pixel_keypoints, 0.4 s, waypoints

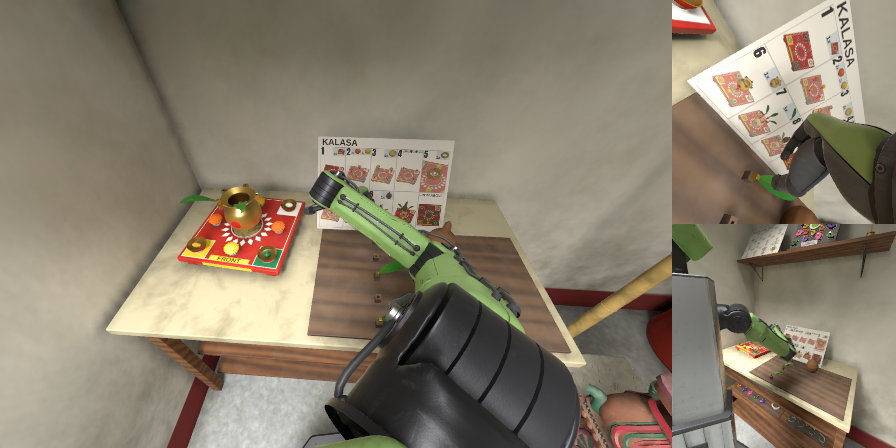R 90 -17 773, 52 66 54, 18 -70 69, 14, tips 15 26 124, 15 67 125, 7 43 74, -10 40 66. Base. Head -50 45. Camera 1410, 0 -71 -71

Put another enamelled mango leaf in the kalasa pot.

R508445499528497495529482503t500500500i499501500m500500500r500500500 B500500473
